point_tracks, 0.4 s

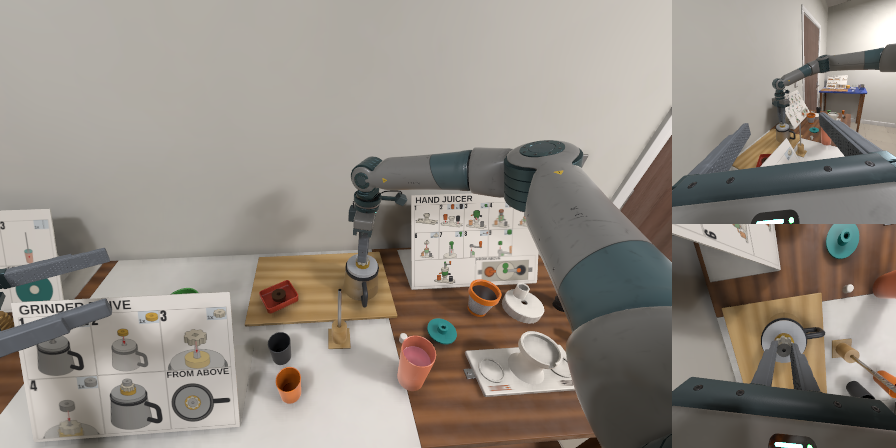R 79 89 847, 0 80 59, -22 58 -78, 24. L -355 84 432, 82 -26 51, 57 43 -70, 128. Base. Camera 726, 0 -80 -59
0: (364.6, 220.3, 0.776)
1: (363.1, 248.6, 0.864)
2: (360.8, 258.6, 0.830)
10: (-18.0, 312.8, 0.372)
11: (97.3, 311.4, 0.381)
12: (98.1, 254.3, 0.484)
base: (0.000, 0.000, 0.000)

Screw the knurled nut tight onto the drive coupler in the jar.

0: (364.7, 220.3, 0.776)
1: (362.5, 246.9, 0.871)
2: (361.8, 260.5, 0.823)
10: (-17.7, 312.6, 0.372)
11: (97.6, 311.3, 0.381)
12: (98.3, 254.2, 0.485)
